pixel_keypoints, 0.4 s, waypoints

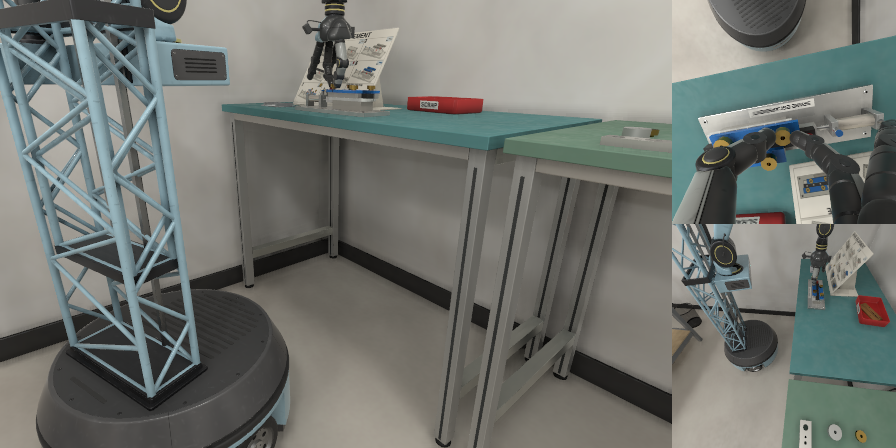R -6 -448 1216, -1 94 34, -44 -31 84, 18, tips 0 -23 177, 30 123 159, 0 18 179, -30 126 156. Base. Camera 951, 1 -94 -35

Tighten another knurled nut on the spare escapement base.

R498220499496284505499284495t500507498i500504496m500485494r500500500 B500500500
